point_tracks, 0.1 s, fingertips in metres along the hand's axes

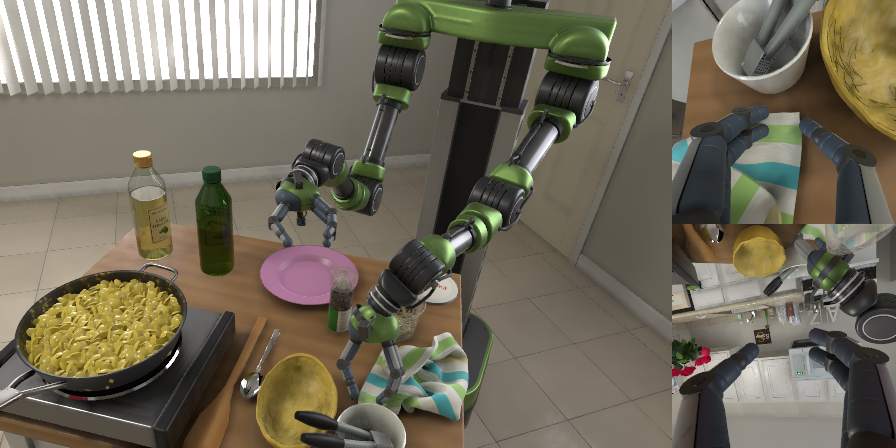R -53 25 905, 20 71 -67, 98 -10 19, 55, tips 0 -37 145, 12 35 147, -12 35 147. L 57 294 862, -8 99 -12, -92 -3 38, 33, tips 0 26 146, 12 -25 146, -12 -24 147. Camera 725, 7 -85 -52
0: (296.7, 192.6, 0.985)
1: (285.8, 238.7, 0.898)
2: (326.2, 234.6, 0.912)
3 thumb: (0.000, -0.037, 0.145)
4 index: (0.012, 0.035, 0.147)
5 middle: (-0.012, 0.035, 0.147)
10: (372.9, 321.7, 0.877)
11: (353.7, 389.0, 0.872)
12: (382.4, 393.8, 0.852)
13 thumb: (0.000, 0.026, 0.146)
14 index: (0.012, -0.025, 0.146)
15 middle: (-0.012, -0.024, 0.147)

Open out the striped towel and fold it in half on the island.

0: (296.8, 192.7, 0.985)
1: (285.8, 238.7, 0.898)
2: (326.5, 234.6, 0.912)
3 thumb: (0.000, -0.038, 0.146)
4 index: (0.012, 0.036, 0.147)
5 middle: (-0.012, 0.036, 0.147)
10: (376.5, 327.6, 0.881)
11: (352.2, 392.3, 0.880)
12: (380.3, 400.0, 0.857)
